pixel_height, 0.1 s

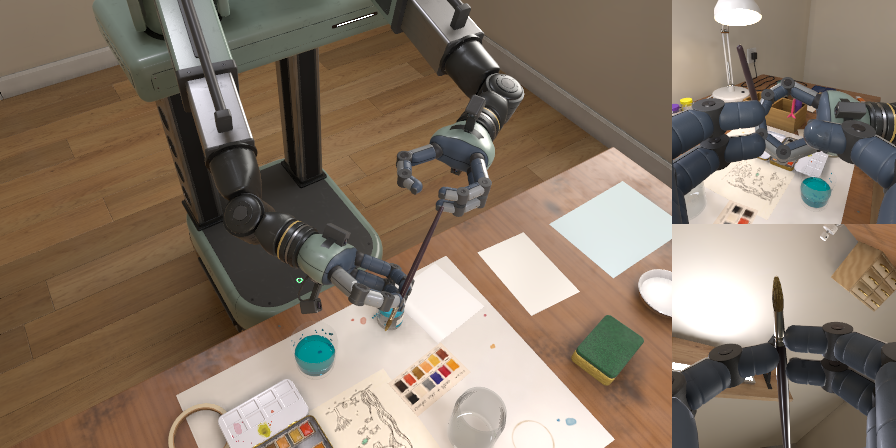R 83 585 378, 83 0 -55, 43 62 66, 3, tips 0 -12 129, 12 8 131, -12 8 131. L 115 524 497, -53 0 -85, -85 0 53, 23, tips 0 21 130, 12 -19 130, -12 -19 131. Camera 798, 0 76 65, 100 0 0

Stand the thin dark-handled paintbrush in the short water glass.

R389293210540500474498t500503498i500498499m500498499 L410216281500500500501t500500500i500499500m500499500
